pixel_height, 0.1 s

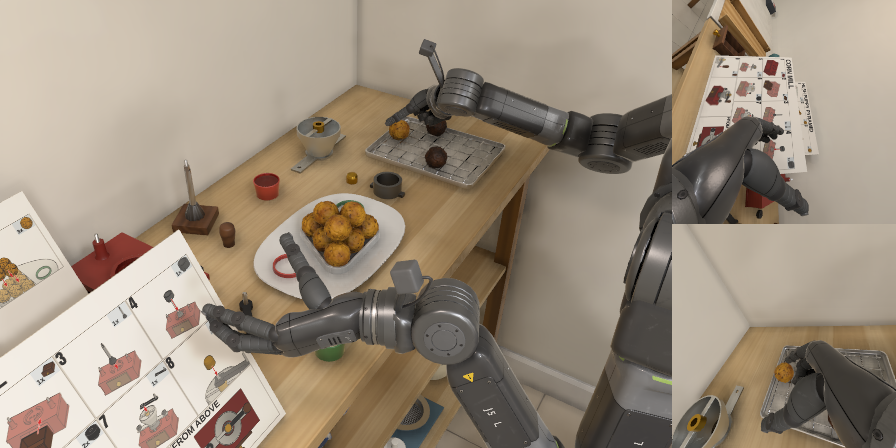R 136 667 1260, -69 64 34, 53 12 84, 62, tips 15 -5 124, 15 99 125, 6 43 74, -10 40 66, -21 39 59. L -100 501 559, -70 -14 70, 69 -37 62, 96, tips 15 12 123, 21 -106 124, 4 -106 125, -13 -107 122, -28 -104 102. Base. Camera 772, -1 61 80, 100 1 0

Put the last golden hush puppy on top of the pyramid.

R405110090499511500499t500500500i500500500m500500500r500500499l500501499 L251277270500500500500 B500500500
